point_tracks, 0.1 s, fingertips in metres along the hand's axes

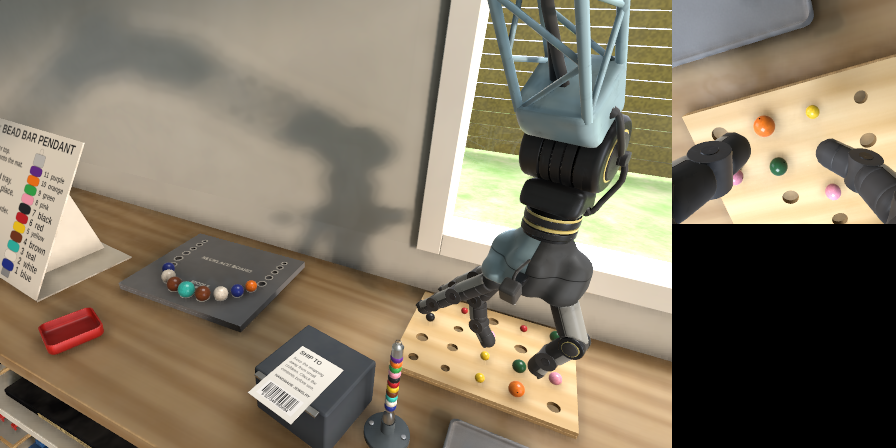R 240 167 558, -4 90 44, -70 -34 63, 47, tips 0 -36 176, 30 125 157, 0 34 178, -30 125 157. Camera 480, 3 -90 -44
0: (534.2, 271.0, 0.505)
1: (536.5, 358.9, 0.537)
2: (488.6, 332.9, 0.579)
3 thumb: (0.000, -0.036, 0.176)
4 index: (0.030, 0.125, 0.157)
5 middle: (0.000, 0.034, 0.178)
6 ring: (-0.030, 0.125, 0.157)

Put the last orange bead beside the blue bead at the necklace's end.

0: (548.8, 276.5, 0.499)
1: (551.0, 365.0, 0.531)
2: (501.3, 338.3, 0.573)
3 thumb: (0.000, -0.037, 0.176)
